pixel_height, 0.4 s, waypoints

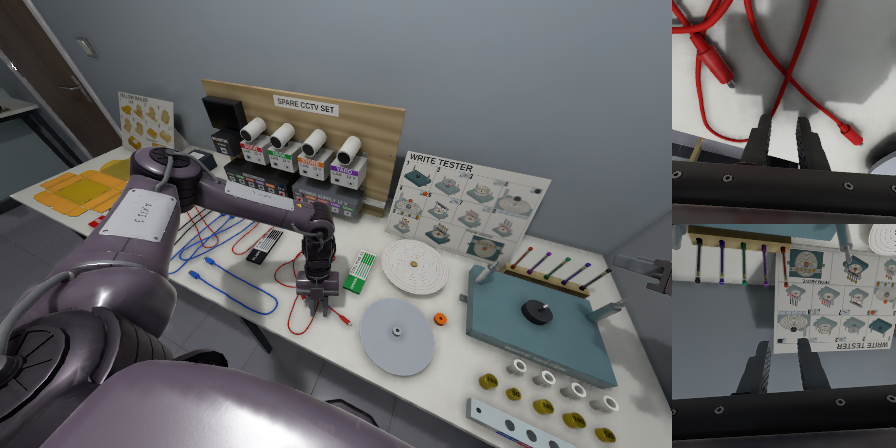R 531 342 229, 12 61 78, -99 0 16, 26. L -50 636 267, -1 91 -41, 100 0 -3, 24. Base. Head 24 46. Camera 657, 0 72 69, 100 0 0

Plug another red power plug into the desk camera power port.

R634262315 L312298050489483498500 B500500500
